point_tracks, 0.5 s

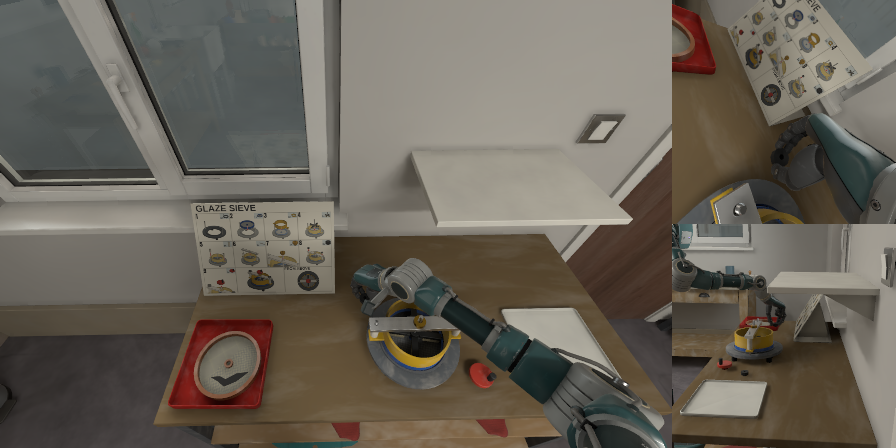R 79 201 789, 1 69 72, -63 -55 54, 22, tips 15 28 124, 24 64 126, 7 66 125, -10 41 57, -22 41 52. Base. Camera 821, 0 -70 -71
0: (366.9, 271.2, 0.702)
1: (369.2, 301.6, 0.777)
2: (358.7, 291.0, 0.800)
3: (0.015, 0.028, 0.124)
4: (0.024, 0.064, 0.126)
5: (0.007, 0.066, 0.125)
6: (-0.010, 0.041, 0.057)
7: (-0.022, 0.041, 0.052)
base: (0.000, 0.000, 0.000)

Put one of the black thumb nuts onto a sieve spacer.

0: (382.1, 280.7, 0.604)
1: (381.8, 311.4, 0.684)
2: (371.7, 305.9, 0.694)
3: (0.017, 0.042, 0.120)
4: (0.023, 0.055, 0.123)
5: (0.006, 0.060, 0.123)
6: (-0.010, 0.042, 0.056)
7: (-0.021, 0.041, 0.052)
